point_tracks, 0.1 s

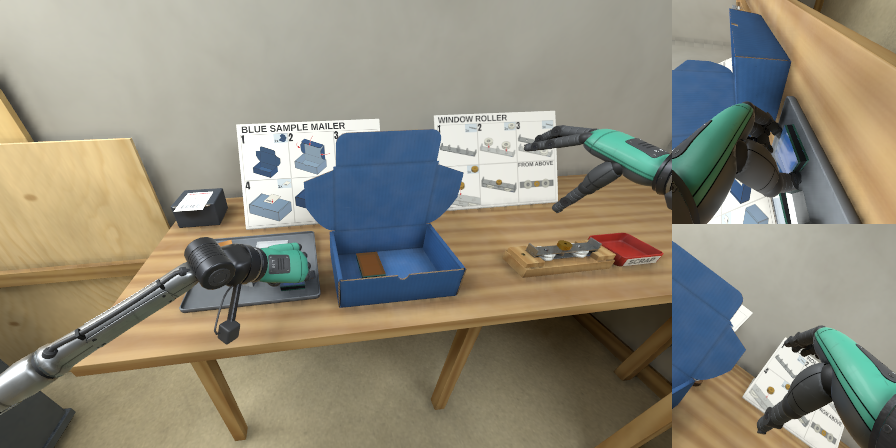R 372 -86 459, -25 23 94, -27 -95 16, 96, tips 15 -12 123, 21 106 124, 4 106 125, -13 107 122, -28 104 102. L -94 116 574, -7 28 96, -99 9 -9, 30, tips 14 -14 124, 15 -75 125, 6 -43 69, -10 -40 61, -21 -40 55. Base. Head 5 24. Camera 423, -1 -84 -54
0: (636.7, 137.7, 0.346)
1: (559.0, 205.2, 0.449)
2: (532.8, 144.9, 0.468)
3: (0.015, -0.012, 0.123)
4: (0.021, 0.106, 0.124)
5: (0.004, 0.106, 0.125)
6: (-0.013, 0.107, 0.122)
7: (-0.028, 0.104, 0.102)
10: (286.6, 269.5, 0.459)
11: (281.3, 276.5, 0.572)
12: (304.0, 274.0, 0.577)
13: (0.014, -0.014, 0.124)
14: (0.015, -0.075, 0.125)
15: (0.006, -0.043, 0.069)
16: (-0.010, -0.040, 0.061)
17: (-0.021, -0.040, 0.055)
base: (0.000, 0.000, 0.000)
head: (0.088, 0.419)

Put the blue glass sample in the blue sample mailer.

0: (636.4, 137.7, 0.346)
1: (558.8, 205.2, 0.449)
2: (532.7, 144.9, 0.468)
10: (286.5, 269.3, 0.459)
11: (284.7, 276.0, 0.573)
12: (300.6, 274.2, 0.576)
13: (0.016, -0.037, 0.120)
14: (0.017, -0.053, 0.120)
15: (0.006, -0.043, 0.067)
16: (-0.010, -0.040, 0.059)
17: (-0.021, -0.040, 0.053)
head: (0.085, 0.420)
